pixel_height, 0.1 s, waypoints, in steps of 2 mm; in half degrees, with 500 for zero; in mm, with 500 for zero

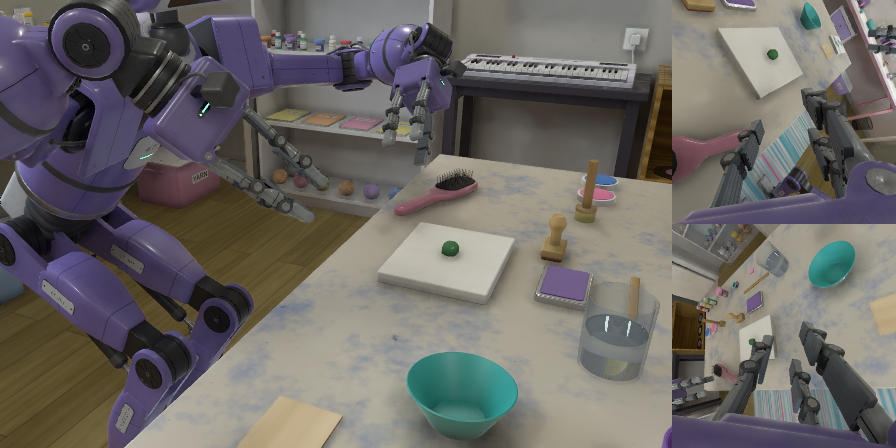R -43 239 637, 72 67 16, -55 70 -46, 30. L 134 319 1073, -21 58 -79, -54 -74 -40, 56. Camera 1185, 0 40 92, 100 0 0

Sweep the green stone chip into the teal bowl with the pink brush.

R338239454511531515500 L415151427540459533500
